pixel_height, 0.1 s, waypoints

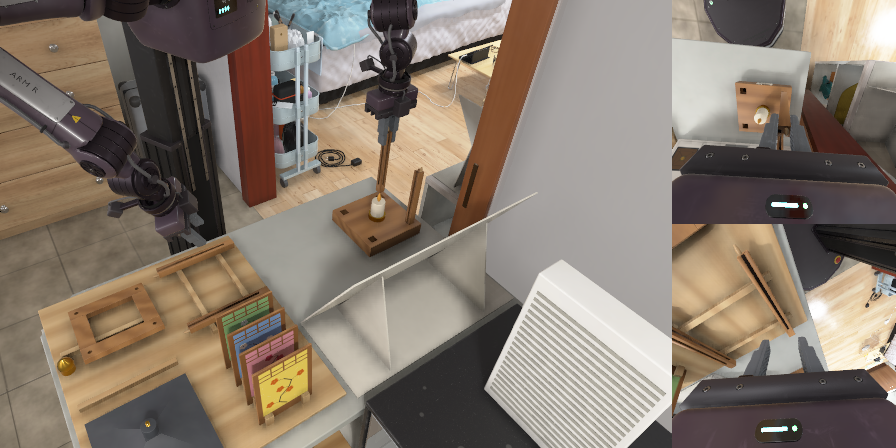R -252 702 741, 32 89 32, -25 -25 94, 40. L 145 610 978, 0 100 0, 82 0 57, 16. Base. Camera 814, 3 67 74, 100 -4 0

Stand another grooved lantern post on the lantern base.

R185235102481474495500 L386136205500500500485 B500500500
